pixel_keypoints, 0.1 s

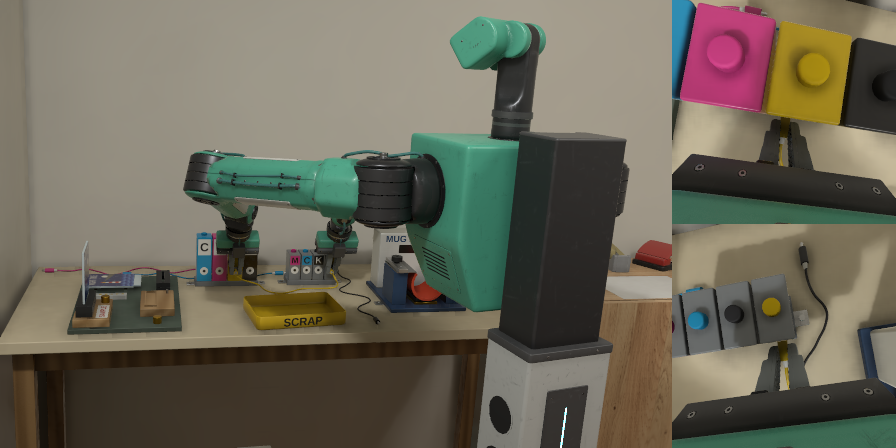R -12 126 2080, -15 79 59, 97 1 24, 10. L -275 124 2018, -14 79 60, 97 0 23, 10. Base. Camera 637, 6 -97 -22

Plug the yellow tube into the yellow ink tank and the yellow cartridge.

R501516500487565499502565501 L402515500407566501392566499
